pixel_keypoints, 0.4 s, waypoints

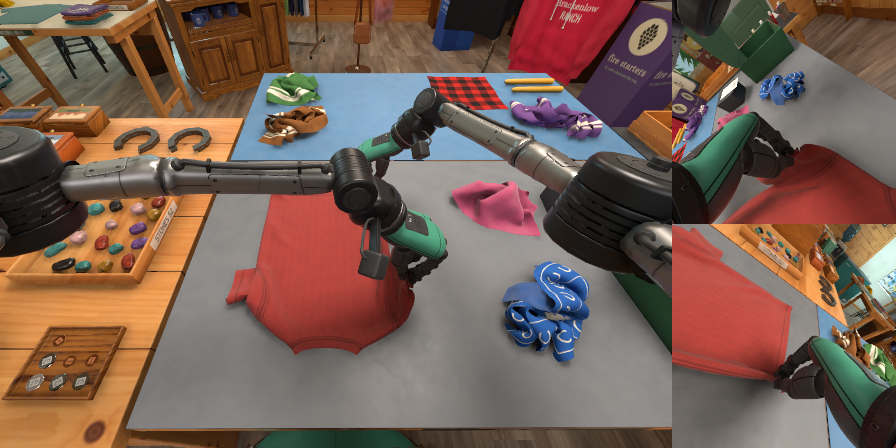R 78 -93 674, 0 65 76, -98 -16 14, 0, tips 15 40 126, 21 51 126, 8 51 125, -13 47 122, -28 49 109. L 124 84 470, 0 64 77, -100 1 0, 0, tips 15 -39 125, 22 -51 126, 7 -51 126, -12 -47 122, -28 -49 109. Base. Head 0 43. Camera 498, 0 -65 -76

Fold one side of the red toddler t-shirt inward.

R531370489531438490522436490t506546472i497474487m497487493r500500500l500500500 L566494467546565473559565473t506457475i496526486m497513493r500500500l500500500
